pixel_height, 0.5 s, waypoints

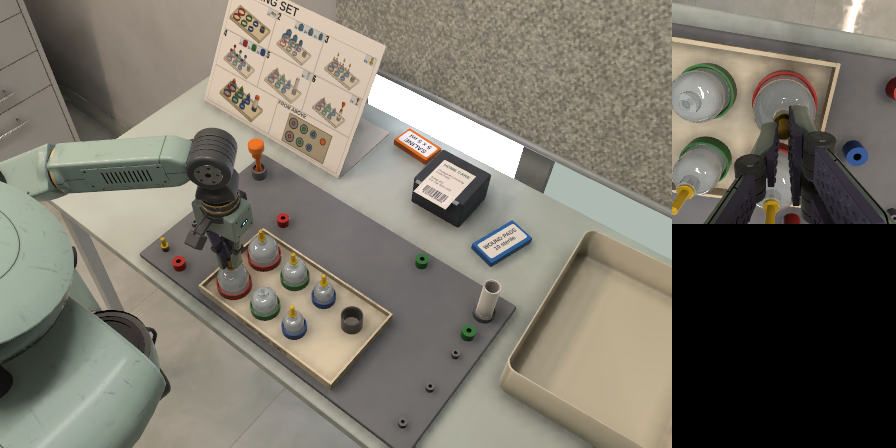R -183 935 696, 0 100 0, -86 0 51, 6. Base. Camera 1044, 0 77 64, 100 0 0

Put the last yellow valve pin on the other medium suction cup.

R231256109500500500512 B500500500
